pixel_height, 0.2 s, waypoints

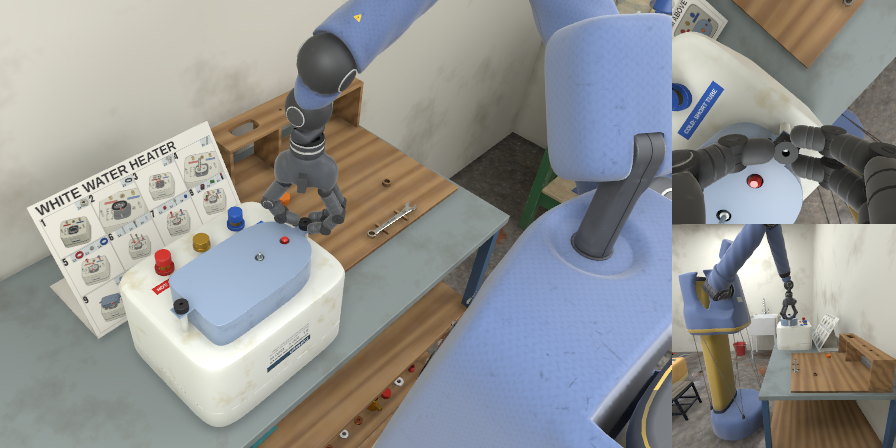R -5 851 865, 0 100 0, 99 0 -14, 14, tips 0 -20 158, 15 15 160, -15 18 160. Base. Camera 1113, 5 70 71, 100 -7 0

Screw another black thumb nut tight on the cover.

R303224262501548500486t500504498i500497499m500495497 B500499500
